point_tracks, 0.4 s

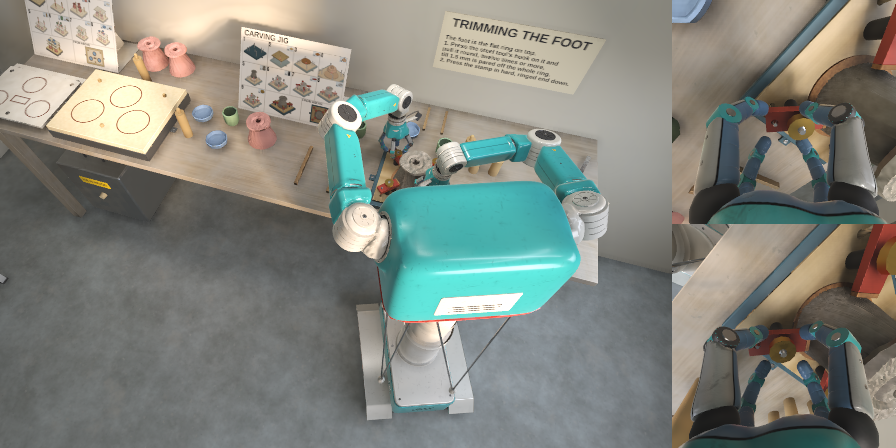R 305 -107 1425, -10 38 92, 23 -89 39, 49, tips 0 -31 123, 31 0 123, 0 31 123, -31 0 123. L 207 -261 1524, 6 62 78, 96 18 -22, 49, tips 0 31 123, 31 0 123, 0 -31 123, -29 0 122. Base. Camera 1256, 0 -52 -86
0: (439.9, 172.7, 1.315)
1: (426.7, 199.6, 1.412)
2: (429.7, 181.4, 1.439)
3: (0.000, -0.031, 0.123)
4: (0.031, 0.000, 0.123)
5: (0.000, 0.031, 0.123)
6: (-0.031, 0.000, 0.123)
10: (395.7, 121.1, 1.430)
11: (403.9, 150.0, 1.517)
12: (384.5, 147.2, 1.532)
13: (0.000, 0.031, 0.123)
14: (0.031, 0.000, 0.123)
15: (0.000, -0.031, 0.123)
16: (-0.029, 0.000, 0.122)
base: (0.000, 0.000, 0.000)

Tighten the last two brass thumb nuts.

0: (440.0, 172.8, 1.314)
1: (426.8, 199.7, 1.412)
2: (429.8, 181.6, 1.438)
4: (0.032, 0.000, 0.123)
10: (398.2, 123.8, 1.421)
11: (407.3, 152.6, 1.506)
12: (387.4, 150.7, 1.521)
16: (-0.030, 0.000, 0.122)
